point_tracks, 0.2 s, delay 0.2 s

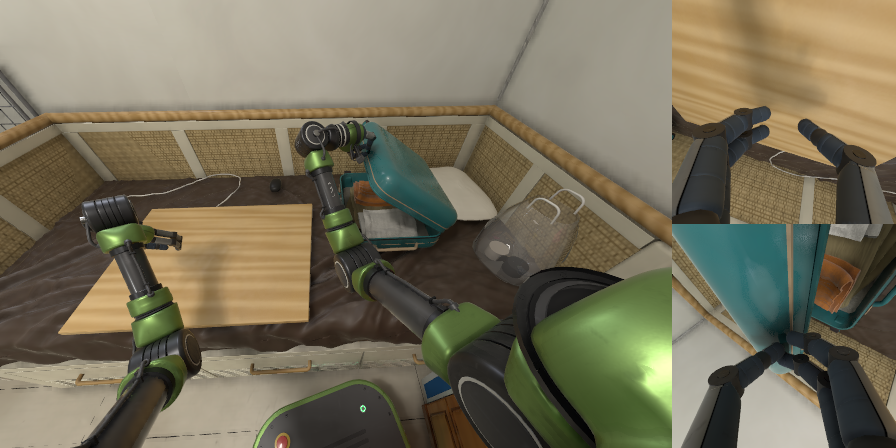R 98 -249 742, 49 -1 87, -77 48 43, 0, tips 0 -8 144, 12 11 147, -12 -2 144. L -525 68 709, 17 34 93, -97 21 11, 30, tips 0 24 145, 12 -23 146, -12 -23 146. Base. Head -18 46. Camera 700, 0 -69 -72
0: (349.1, 135.6, 0.637)
1: (367.1, 145.8, 0.738)
2: (362.2, 149.6, 0.746)
3: (0.000, -0.008, 0.144)
4: (0.012, 0.011, 0.147)
5: (-0.012, -0.002, 0.144)
10: (130.6, 233.4, 0.598)
11: (162.2, 246.1, 0.712)
12: (176.3, 243.0, 0.706)
13: (0.000, 0.024, 0.145)
14: (0.012, -0.023, 0.146)
15: (-0.012, -0.023, 0.146)
base: (0.000, 0.000, 0.000)
head: (-0.313, 0.803)

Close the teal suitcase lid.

0: (347.9, 137.3, 0.640)
1: (366.4, 147.0, 0.740)
2: (361.4, 150.8, 0.748)
3: (0.000, 0.002, 0.139)
4: (0.012, -0.003, 0.141)
5: (-0.012, -0.007, 0.141)
10: (130.6, 233.5, 0.598)
11: (162.2, 246.2, 0.712)
12: (176.3, 243.1, 0.706)
13: (0.000, 0.025, 0.145)
